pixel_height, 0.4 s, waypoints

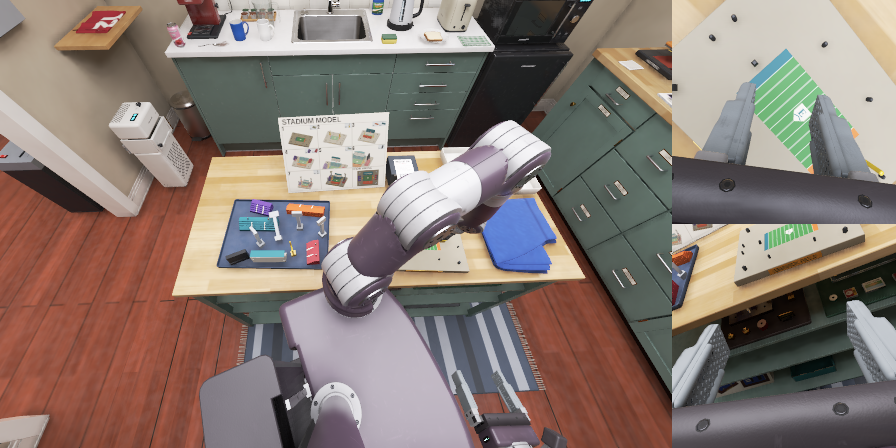R 329 668 -12, -7 40 92, 98 20 -1, 94. L 288 730 416, -27 89 37, 80 -1 60, 44. Base. Head 67 60. Camera 858, 0 86 51, 100 0 0

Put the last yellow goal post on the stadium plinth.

R478377189500500500500 L397232124489445488500 B500500500 E499500
